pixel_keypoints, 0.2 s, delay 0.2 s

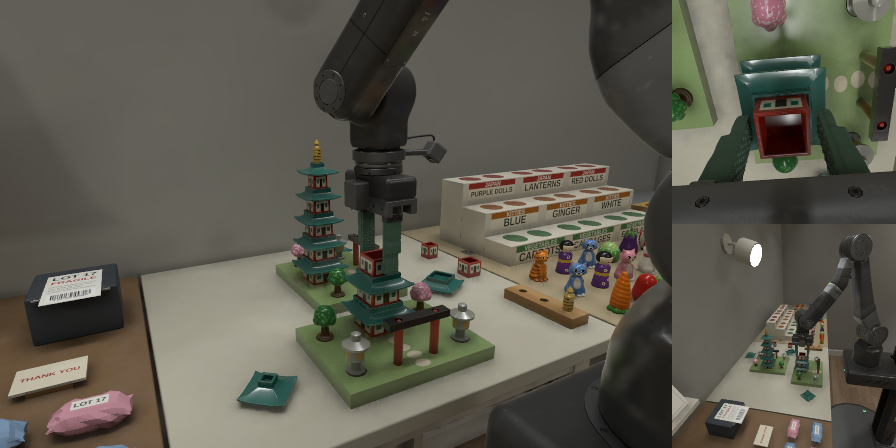R 60 48 610, 2 97 26, 45 22 -87, 50. Base. Camera 333, -2 -96 -26

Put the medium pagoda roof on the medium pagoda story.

R547388507533506508563526504 B500500500
